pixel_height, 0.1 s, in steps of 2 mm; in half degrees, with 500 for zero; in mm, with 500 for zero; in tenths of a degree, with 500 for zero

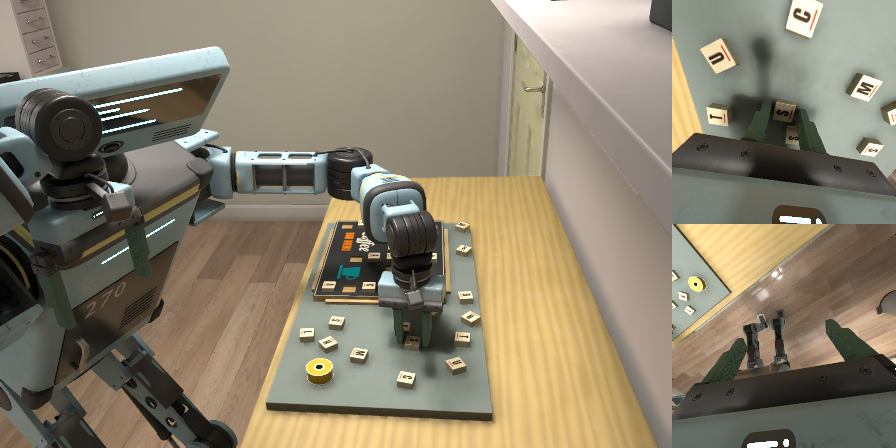R -306 370 618, 0 100 0, -47 0 -88, 110. L 92 669 886, 0 100 -1, -96 0 27, 36. Base. Camera 1505, -3 44 90, 100 7 0

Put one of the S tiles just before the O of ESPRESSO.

L412337418500500500464 B500500500
